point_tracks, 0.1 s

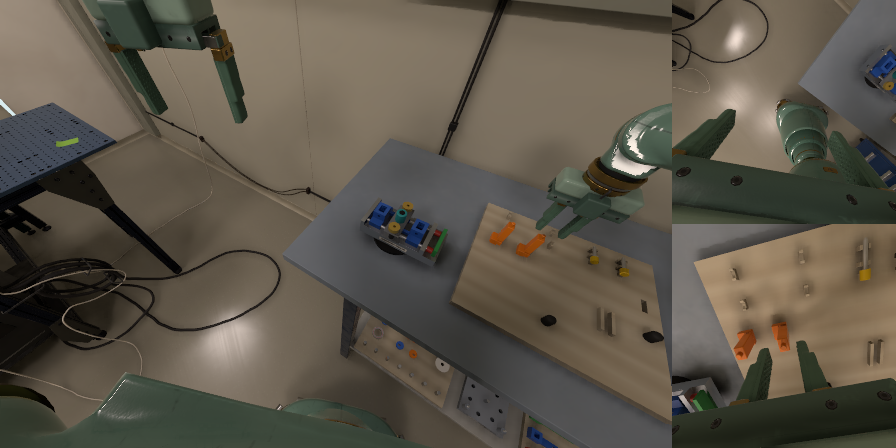R 449 8 504, -1 63 78, 84 43 -34, 31. L -186 -156 324, 0 62 78, 98 15 -12, 110. Base. Camera 515, 0 -62 -78
0: (600.8, 183.6, 0.410)
1: (537.5, 221.8, 0.513)
2: (565.2, 232.5, 0.495)
10: (138.9, -20.3, 0.230)
11: (241.4, 110.6, 0.316)
12: (152.5, 101.6, 0.332)
base: (0.000, 0.000, 0.000)

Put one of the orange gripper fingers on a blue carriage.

0: (597.5, 187.1, 0.415)
1: (535.6, 223.9, 0.518)
2: (563.0, 234.7, 0.500)
10: (138.9, -20.2, 0.230)
11: (241.4, 110.7, 0.316)
12: (152.6, 101.7, 0.332)
